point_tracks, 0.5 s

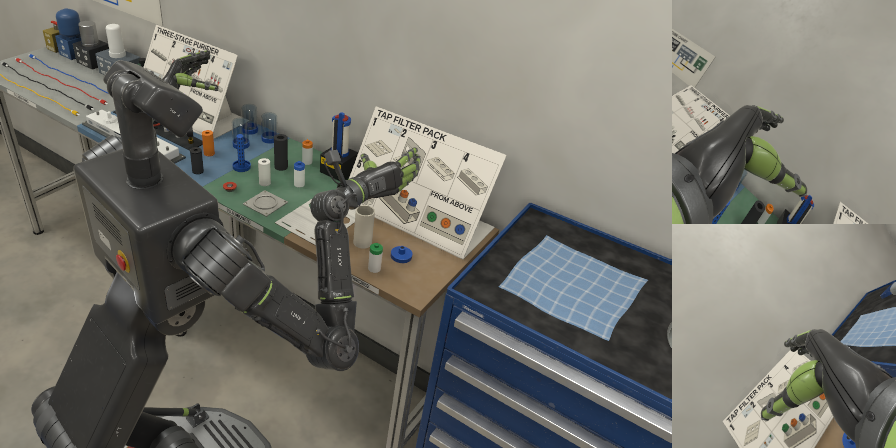R 123 -158 1456, 19 -53 82, 97 -4 -25, 96, tips 15 -12 123, 21 106 124, 4 106 125, -13 107 122, -28 104 102. L -338 -410 1685, 94 -14 32, 28 86 -43, 96, tips 15 12 123, 21 -106 124, 4 -106 125, -13 -107 122, -28 -104 102. Base. Camera 1945, 4 -80 -60
0: (381.2, 179.3, 1.357)
1: (363.6, 156.4, 1.471)
2: (413.2, 152.9, 1.441)
3: (0.015, -0.012, 0.123)
4: (0.021, 0.106, 0.124)
5: (0.004, 0.106, 0.125)
6: (-0.013, 0.107, 0.122)
7: (-0.028, 0.104, 0.102)
10: (162.7, 72.8, 1.647)
11: (212.9, 86.4, 1.660)
12: (204.6, 53.8, 1.710)
13: (0.015, 0.012, 0.123)
14: (0.021, -0.106, 0.124)
15: (0.004, -0.106, 0.125)
16: (-0.013, -0.107, 0.122)
17: (-0.028, -0.104, 0.102)
base: (0.000, 0.000, 0.000)

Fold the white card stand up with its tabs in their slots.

0: (380.4, 178.5, 1.358)
1: (362.9, 155.8, 1.472)
2: (412.4, 152.2, 1.442)
10: (162.3, 72.7, 1.648)
11: (212.4, 86.3, 1.662)
12: (204.1, 53.7, 1.712)
base: (-0.007, 0.084, 0.027)
